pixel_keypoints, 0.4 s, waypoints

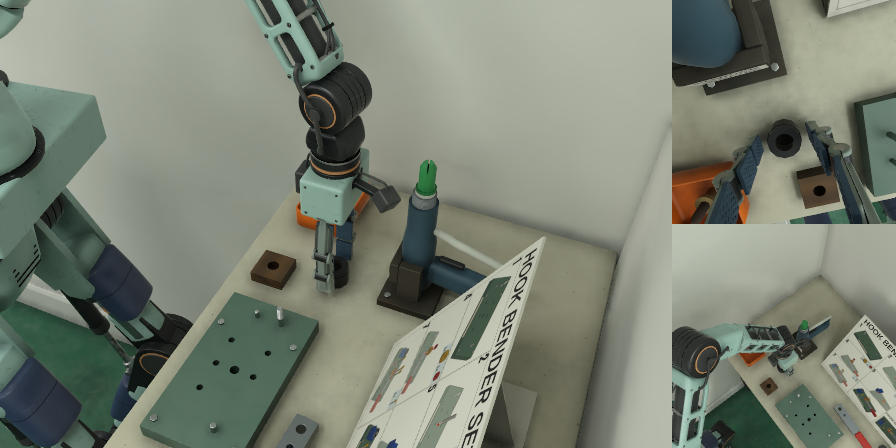R -1 56 1042, 0 73 69, -39 63 -67, 60. Base. Camera 791, 0 -72 -69

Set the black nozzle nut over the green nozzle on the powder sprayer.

R498467503509533503487588503
